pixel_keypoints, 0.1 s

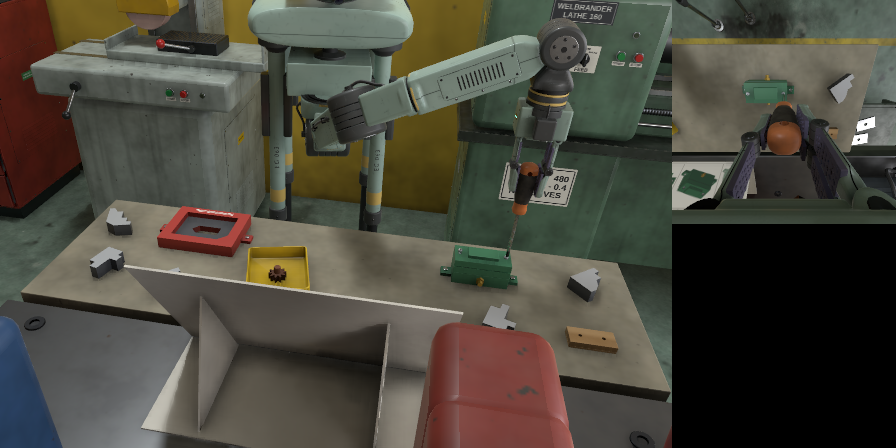R 345 -76 1009, -4 84 53, 98 13 -13, 31. Base. Camera 1594, 3 -84 -54

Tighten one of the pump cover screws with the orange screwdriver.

R703343501678437491697433511 B500500500
